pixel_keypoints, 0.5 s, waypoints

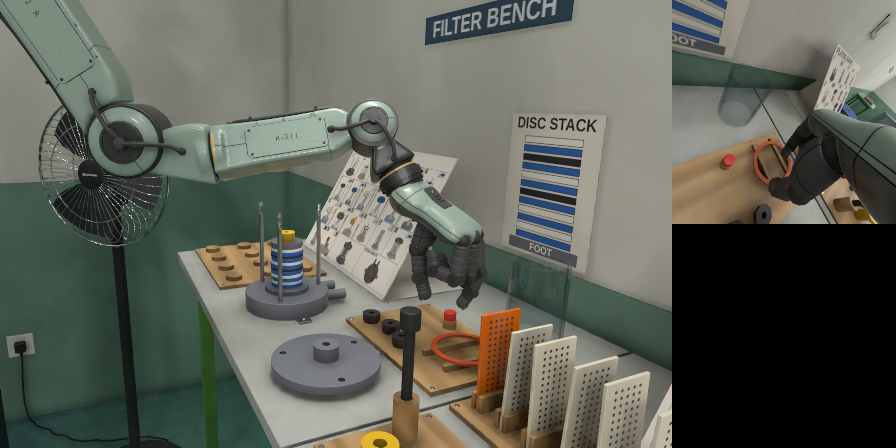R 158 101 745, -4 97 22, 84 15 -53, 22, tips 19 28 149, 20 86 150, 8 52 89, -14 49 79. Base. Camera 353, 1 -97 -23

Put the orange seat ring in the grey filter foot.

R638507472617624473646634474t500500500i500500500m500500500r500500500 B500500500
